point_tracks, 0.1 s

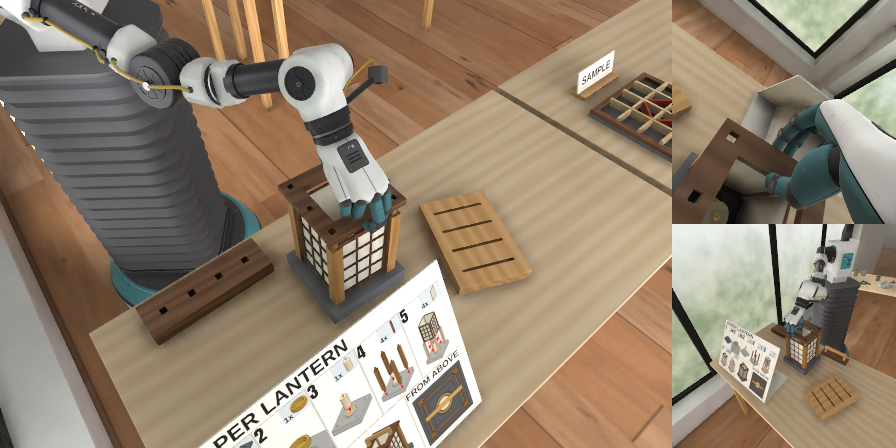R 45 -17 743, 3 62 79, 58 63 -52, 24, tips 15 25 124, 24 64 125, 6 64 125, -10 42 56, -22 42 51. Base. Camera 833, -3 -61 -79
0: (365.6, 156.5, 0.649)
1: (355.4, 203.8, 0.755)
2: (372.6, 221.4, 0.732)
3: (0.015, 0.025, 0.124)
4: (0.024, 0.064, 0.125)
5: (0.006, 0.064, 0.125)
6: (-0.010, 0.042, 0.056)
7: (-0.022, 0.042, 0.051)
base: (0.000, 0.000, 0.000)

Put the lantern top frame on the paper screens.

0: (366.6, 157.7, 0.654)
1: (359.3, 207.3, 0.756)
2: (370.6, 218.9, 0.741)
3: (0.018, 0.053, 0.115)
4: (0.022, 0.051, 0.121)
5: (0.005, 0.052, 0.120)
6: (-0.011, 0.042, 0.056)
7: (-0.021, 0.042, 0.052)
